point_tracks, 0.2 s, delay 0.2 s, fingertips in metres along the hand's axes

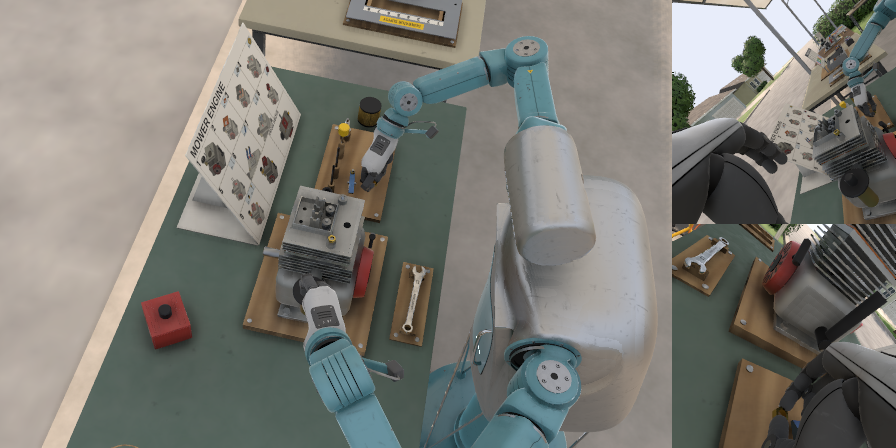R 86 -92 1768, -11 61 79, -58 60 -55, 2, tips 18 34 106, 18 58 108, 7 44 63. L -29 151 1176, -16 27 95, 19 95 -24, 82, tips 15 2 125, 21 -96 126, 4 -96 125. Base. Camera 2169, 9 -58 -81
0: (379.1, 149.4, 1.674)
1: (373.9, 181.4, 1.774)
2: (368.7, 186.8, 1.762)
3 thumb: (0.018, 0.034, 0.106)
4 index: (0.018, 0.058, 0.108)
5 middle: (0.007, 0.044, 0.063)
10: (328.4, 306.2, 1.063)
11: (322.6, 351.3, 1.164)
12: (310.7, 287.4, 1.189)
13 thumb: (0.015, 0.002, 0.125)
14 index: (0.021, -0.096, 0.126)
15 middle: (0.004, -0.096, 0.125)
base: (0.000, 0.000, 0.000)

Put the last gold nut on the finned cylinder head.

0: (373.2, 146.8, 1.597)
1: (367.0, 180.3, 1.698)
2: (364.8, 186.5, 1.686)
3 thumb: (0.018, 0.037, 0.104)
4 index: (0.020, 0.053, 0.106)
10: (328.3, 306.3, 1.063)
11: (322.5, 351.4, 1.164)
12: (310.6, 287.4, 1.189)
